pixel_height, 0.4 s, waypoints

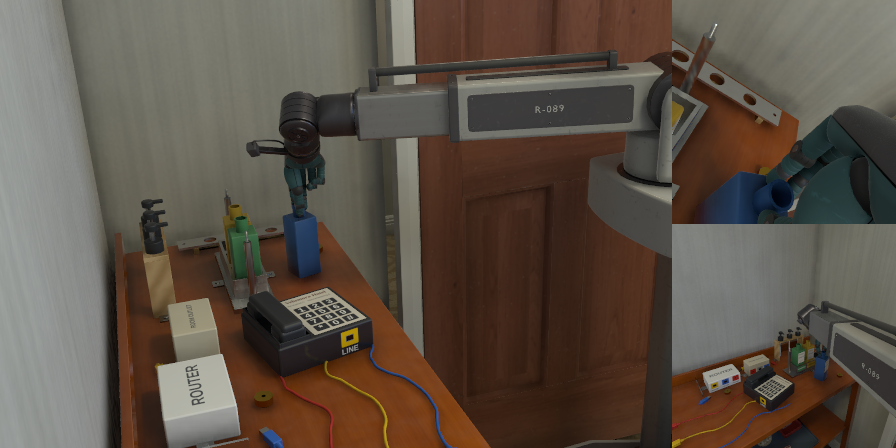R -105 523 1422, 1 100 0, -7 0 100, 16, tips 15 29 122, 23 62 123, 6 59 123, -8 30 73, -16 31 64. Base. Camera 666, -2 37 93, 100 7 0

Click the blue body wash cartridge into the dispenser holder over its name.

R289163227500503500484t501518494i499491498m499491496r500498494l501499496
